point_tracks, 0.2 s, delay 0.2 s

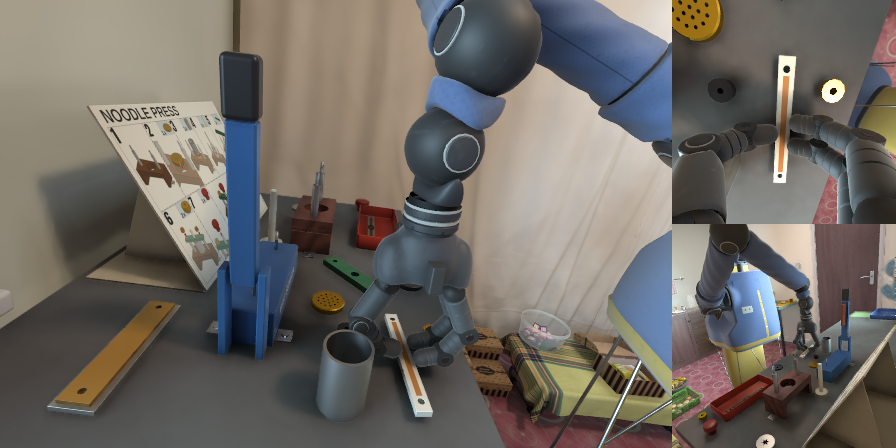R 90 168 433, -7 93 36, 100 4 8, 11, tips 0 -18 159, 15 15 160, -15 15 160. Base. Camera 316, 12 -93 -36
0: (419.7, 271.5, 0.390)
1: (393.2, 353.2, 0.432)
2: (416.4, 353.4, 0.435)
3: (0.000, -0.018, 0.159)
4: (0.015, 0.015, 0.160)
5: (-0.015, 0.015, 0.160)
base: (0.000, 0.000, 0.000)

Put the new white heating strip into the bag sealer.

0: (427.9, 230.5, 0.372)
1: (403.7, 319.9, 0.415)
2: (419.5, 320.2, 0.417)
3: (0.000, -0.011, 0.155)
4: (0.015, 0.008, 0.157)
5: (-0.015, 0.010, 0.158)
